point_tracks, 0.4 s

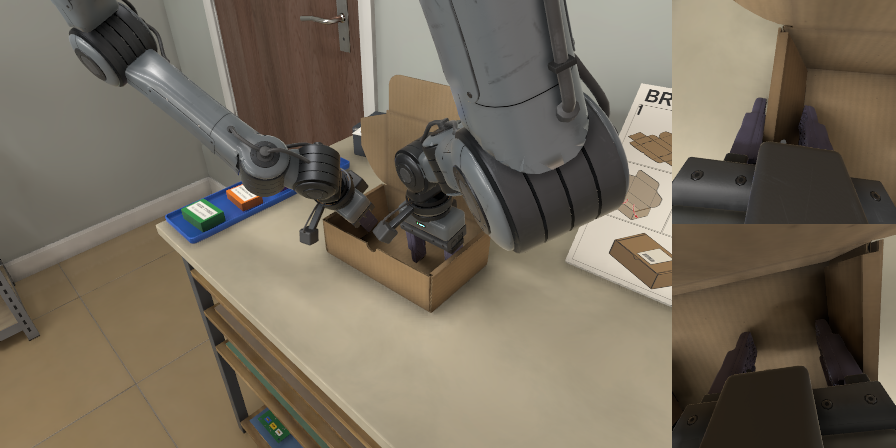R 170 65 836, 21 73 65, 68 38 -63, 64. L 47 -14 931, 37 31 88, 68 56 -48, 37. Base. Camera 560, -8 -82 -57
0: (429.4, 208.2, 0.758)
1: (415.8, 250.8, 0.863)
2: (455.8, 272.0, 0.810)
10: (336.7, 192.2, 0.826)
11: (370.7, 223.8, 0.917)
12: (349.6, 207.2, 0.945)
base: (0.000, 0.000, 0.000)

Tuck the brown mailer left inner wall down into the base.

0: (429.7, 208.6, 0.757)
1: (416.0, 251.1, 0.863)
2: (456.0, 272.3, 0.809)
10: (337.4, 193.2, 0.829)
11: (368.4, 222.6, 0.924)
12: (351.1, 208.6, 0.946)
